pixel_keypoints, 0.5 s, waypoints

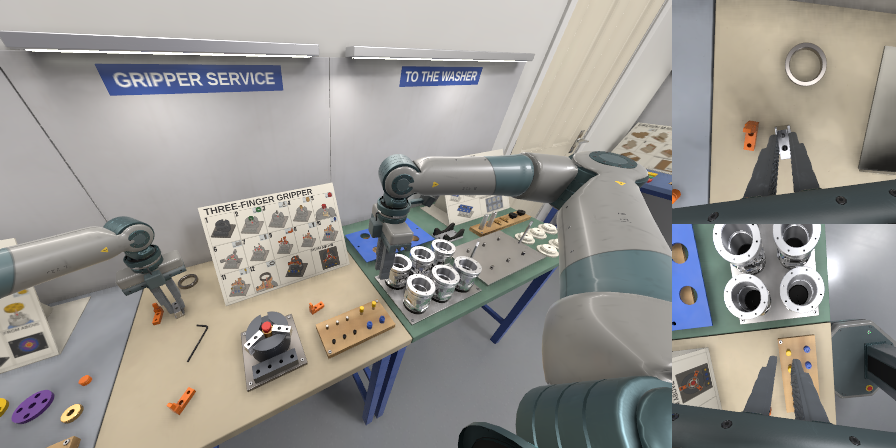R 120 120 583, -1 82 57, 17 56 -81, 22. L -464 236 647, -1 82 57, 77 -36 53, 16. Base. Camera 589, 0 -82 -57

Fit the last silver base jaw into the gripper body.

R551512500542559500548576499 L337557434360602436352607448 B500500500
